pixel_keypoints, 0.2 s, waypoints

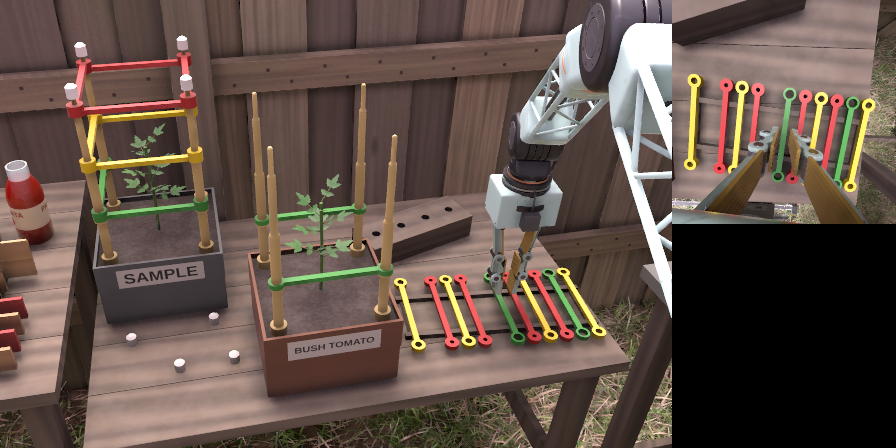R 354 119 1427, -2 82 57, 99 -5 10, 21. Base. Camera 1000, 1 -81 -58

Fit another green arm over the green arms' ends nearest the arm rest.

R676521504658590505676589505 B500500500
